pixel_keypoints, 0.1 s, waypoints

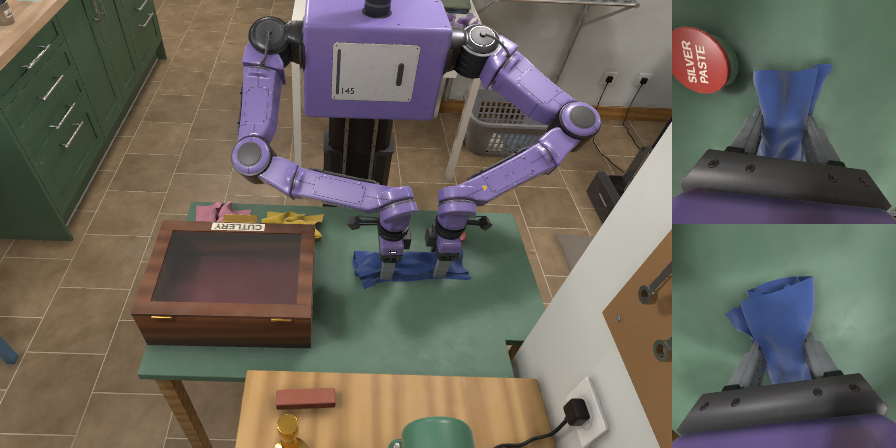R 122 100 1160, -4 68 73, 0 -73 68, 54. L 253 97 1170, -4 68 73, 0 73 -68, 53. Base. Camera 931, 4 -68 -73

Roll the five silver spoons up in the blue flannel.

R554511500549576502547544497 L610508500602572503598540498 B500500500
